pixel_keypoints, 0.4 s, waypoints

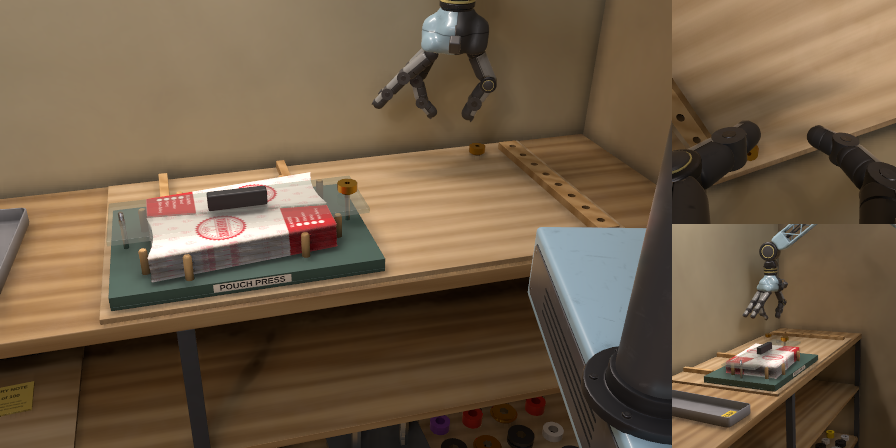R 205 -210 1280, 1 87 49, -98 -9 18, 43, tips 0 -34 176, 30 125 157, 0 32 178, -30 122 159. Camera 582, -1 -87 -49

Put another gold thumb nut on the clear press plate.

R637235549645326555616330538t500500500i500499501m500500500r500504497
